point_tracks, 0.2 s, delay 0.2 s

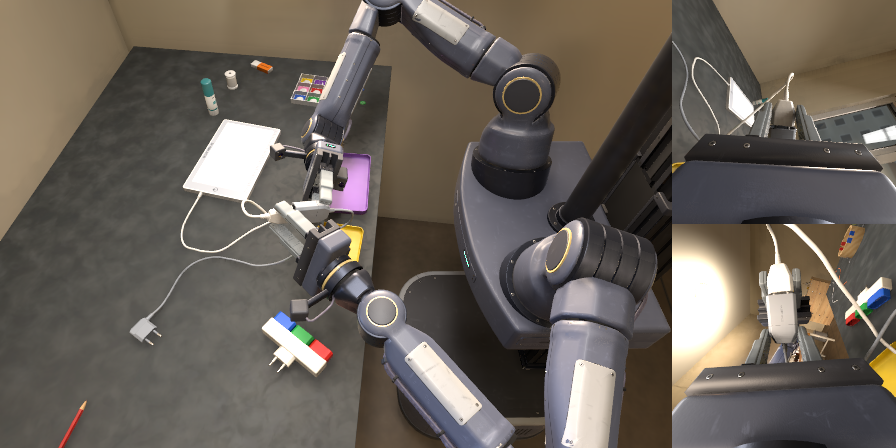R -24 -26 782, 1 68 -73, -29 70 65, 39. L -87 -8 735, -68 -63 38, 28 -69 -67, 34. Camera 1561, 0 -60 -80
0: (321.2, 165.4, 0.870)
1: (325.5, 194.5, 0.763)
2: (316.1, 219.9, 0.801)
10: (331.0, 269.0, 0.690)
11: (283.6, 205.9, 0.717)
12: (276.8, 229.9, 0.753)

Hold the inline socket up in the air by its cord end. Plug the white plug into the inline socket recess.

0: (321.2, 165.4, 0.870)
1: (322.3, 203.1, 0.776)
2: (319.1, 211.7, 0.789)
10: (338.6, 267.8, 0.697)
11: (289.2, 213.1, 0.736)
12: (286.6, 221.9, 0.749)
